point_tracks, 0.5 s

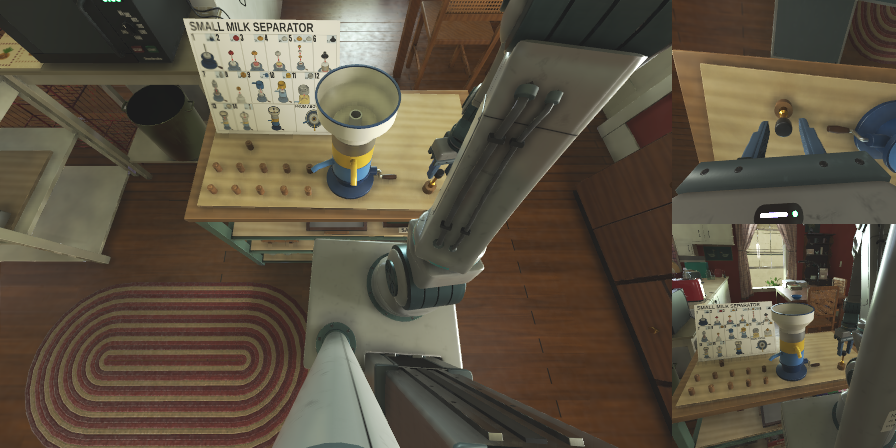R 289 -144 666, 0 37 93, -99 16 -6, 42. Base. Head 3 69. Camera 678, 0 -36 -93
0: (459.8, 141.9, 0.555)
1: (449.4, 169.7, 0.668)
2: (428.1, 172.9, 0.664)
base: (0.000, 0.000, 0.000)
head: (0.053, 1.201)

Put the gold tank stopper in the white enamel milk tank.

0: (460.0, 142.0, 0.555)
1: (445.3, 170.4, 0.668)
2: (432.6, 172.3, 0.665)
